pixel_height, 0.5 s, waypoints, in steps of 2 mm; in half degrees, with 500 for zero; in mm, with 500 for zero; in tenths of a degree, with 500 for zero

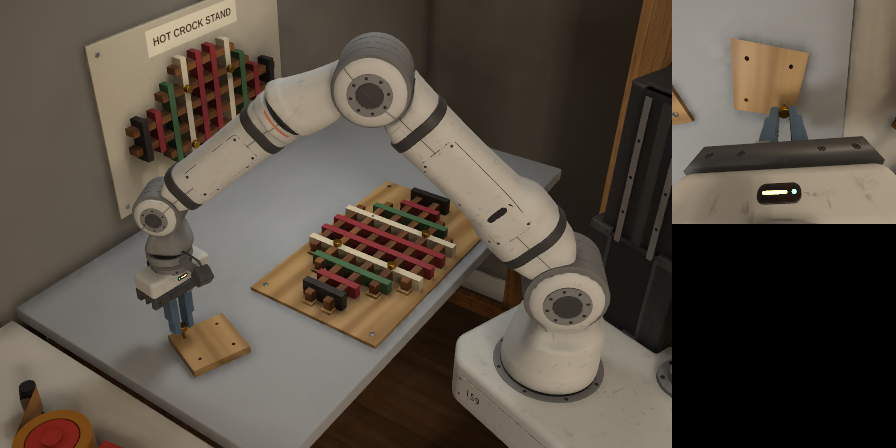R -265 824 941, -1 100 0, -66 0 -75, 14. Base. Camera 1671, -1 56 83, 100 2 0

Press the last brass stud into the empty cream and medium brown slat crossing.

R218275447501498500486 B500500500
